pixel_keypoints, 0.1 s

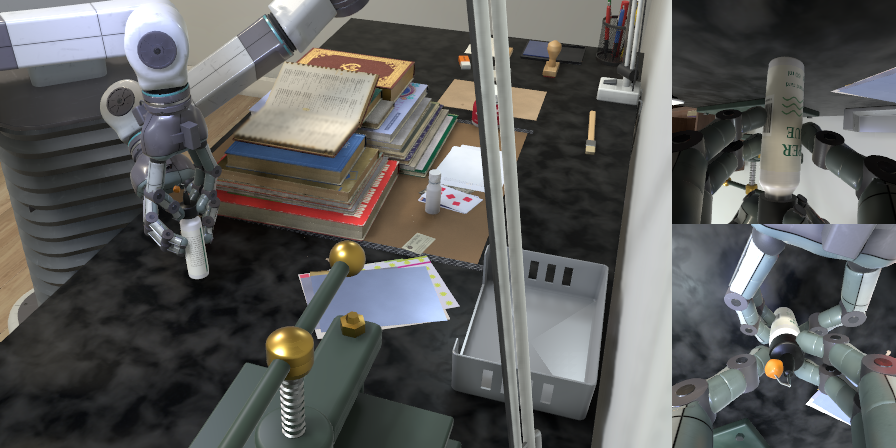R -205 -26 1095, 5 84 54, 67 -43 61, 15, tips 0 -16 145, 12 17 146, -12 15 145. L -203 20 1132, 45 82 -34, 85 -29 43, 21, tips 0 19 145, 12 -20 146, -12 -20 146. Camera 724, 0 -84 -55

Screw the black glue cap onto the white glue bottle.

R335353503343474509358469494t500527486i500476489m500481491 L325418500365515497348523503t500473487i500525489m500524490
